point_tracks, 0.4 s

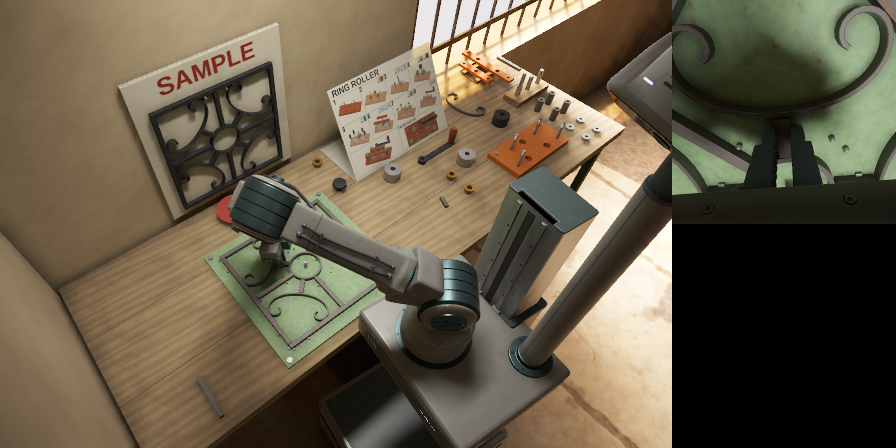R -151 102 1323, 11 62 78, 11 -78 61, 11. Base. Camera 1134, 0 -61 -79
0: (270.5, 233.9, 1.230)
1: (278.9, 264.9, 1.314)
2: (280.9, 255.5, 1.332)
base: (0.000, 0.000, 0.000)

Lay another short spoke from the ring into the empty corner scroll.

0: (270.5, 234.4, 1.232)
1: (279.3, 263.7, 1.319)
2: (280.6, 257.6, 1.331)
